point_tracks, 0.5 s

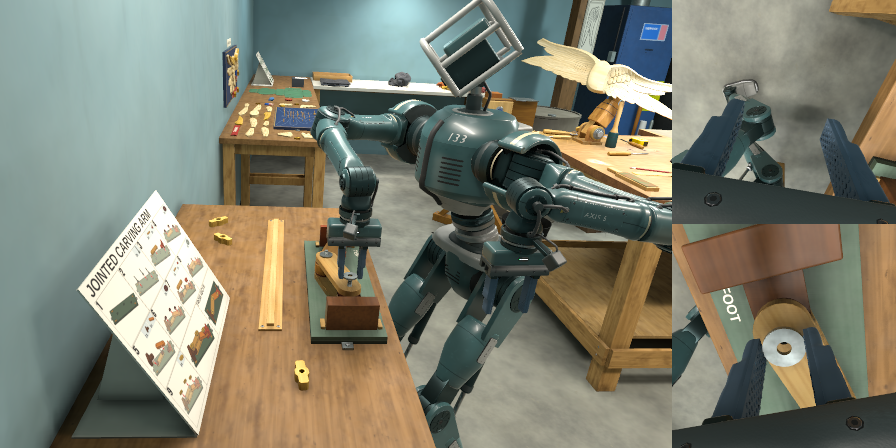R 32 106 1117, -6 92 38, -99 -2 -11, 30. L 312 150 938, -6 92 38, -99 0 -15, 60. Base. Camera 631, 6 -92 -38
0: (353.7, 220.8, 1.071)
1: (360.9, 271.6, 1.119)
2: (338.1, 271.3, 1.114)
10: (517.6, 245.3, 0.893)
11: (484.3, 305.0, 0.932)
12: (525.0, 304.0, 0.944)
base: (0.000, 0.000, 0.000)

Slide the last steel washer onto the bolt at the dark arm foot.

0: (353.2, 227.9, 1.076)
1: (353.8, 278.2, 1.123)
2: (344.4, 278.0, 1.120)
10: (517.6, 245.3, 0.893)
11: (484.2, 304.9, 0.932)
12: (525.0, 304.0, 0.944)
